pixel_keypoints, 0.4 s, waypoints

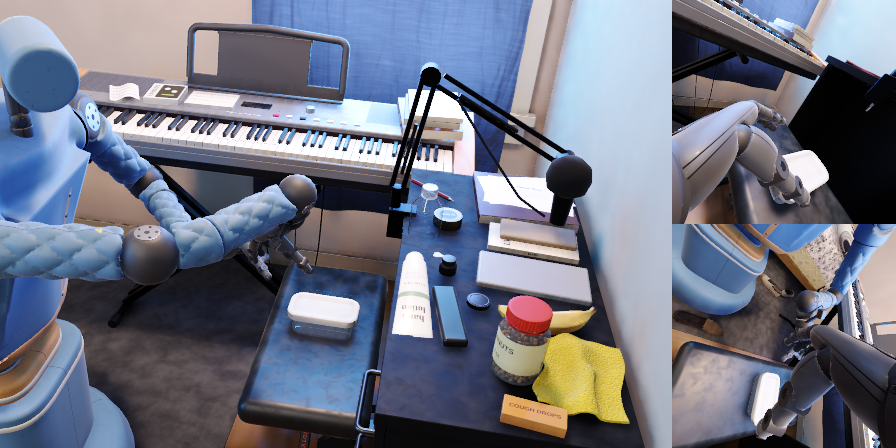R -111 79 1439, 27 73 63, -81 -19 56, 96, tips 17 -20 118, 30 113 119, 6 114 121, -19 114 117. L -139 92 1666, 80 60 -2, -35 44 -82, 96, tips 17 13 122, 29 -106 123, 6 -107 125, -13 -40 67. Camera 1568, 6 -86 -51

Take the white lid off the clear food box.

R436496525460586509436548524t500500500i500500500m500500500r500500500 L392527495431584503442546505t500500500r500500500
